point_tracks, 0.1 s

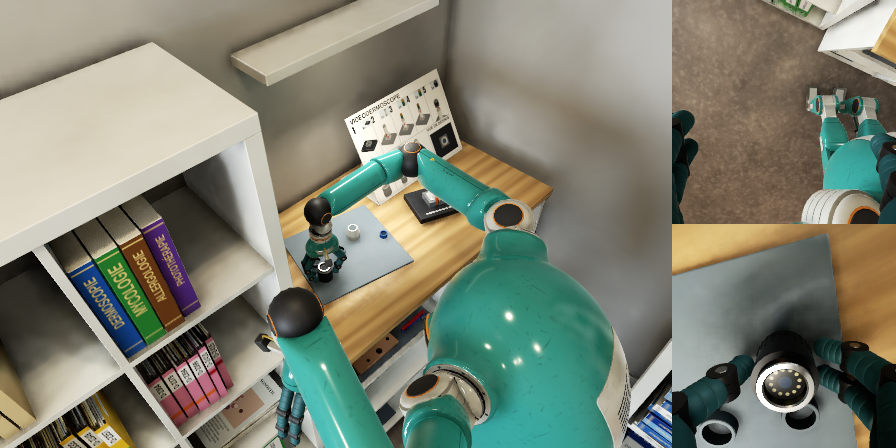R -31 134 1395, 6 70 71, -95 26 -18, 44, tips 0 -31 145, 12 30 147, -12 30 147. L -39 281 815, 6 69 72, 48 -65 59, 126, tips 0 75 145, 12 -74 147, -12 -74 147. Base. Camera 1120, -6 -70 -71
0: (320.8, 241.9, 1.310)
1: (334.9, 267.6, 1.401)
2: (313.3, 273.8, 1.390)
3: (0.000, -0.031, 0.145)
4: (0.012, 0.030, 0.147)
5: (-0.012, 0.030, 0.147)
10: (303.8, 357.2, 0.728)
11: (333.0, 357.4, 0.857)
12: (287.9, 433.4, 0.772)
13: (0.000, 0.075, 0.145)
14: (0.012, -0.074, 0.147)
15: (-0.012, -0.074, 0.147)
base: (0.000, 0.000, 0.000)

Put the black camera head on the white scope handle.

0: (320.8, 241.8, 1.310)
1: (333.4, 268.0, 1.400)
2: (314.8, 273.3, 1.390)
3: (0.000, -0.027, 0.145)
4: (0.012, 0.025, 0.147)
5: (-0.012, 0.025, 0.147)
